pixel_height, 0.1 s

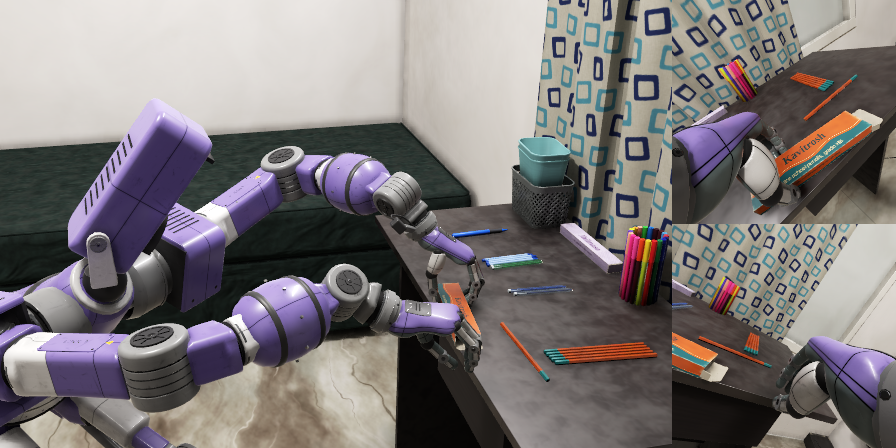R 187 684 1009, 47 88 1, 88 -47 -11, 11, tips 15 34 124, 21 60 125, 4 60 125, -12 60 122. L 214 713 1251, 2 98 -17, -100 3 8, 41, tips 15 -16 124, 21 -73 125, 4 -71 125, -13 -69 121. Camera 729, 0 41 91, 100 1 0

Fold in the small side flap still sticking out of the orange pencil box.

R459358045500500500501t500500500i500500500m500500500r500499500 L460310014499502500486t501484497i500508498m500506498r500502500
